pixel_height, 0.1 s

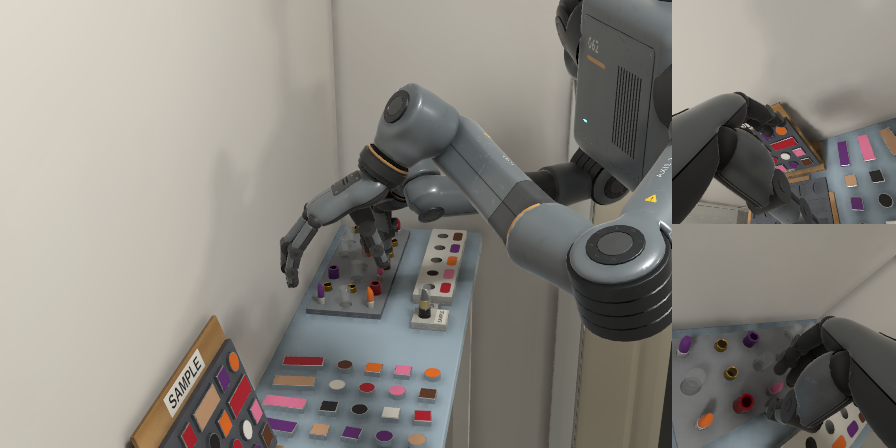R 45 739 1485, 0 100 0, -43 0 90, 27, tips 17 25 124, 25 69 125, 6 68 125, -13 40 67. L -22 547 1064, 0 100 0, 99 0 11, 96, tips 17 13 122, 29 -106 123, 6 -107 125, -18 -107 121. Base. Camera 821, -2 42 91, 100 4 0

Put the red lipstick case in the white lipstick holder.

R373251083500497500501t500500500i500500500m500500500r500500500 L336262274500499500500 B499500486
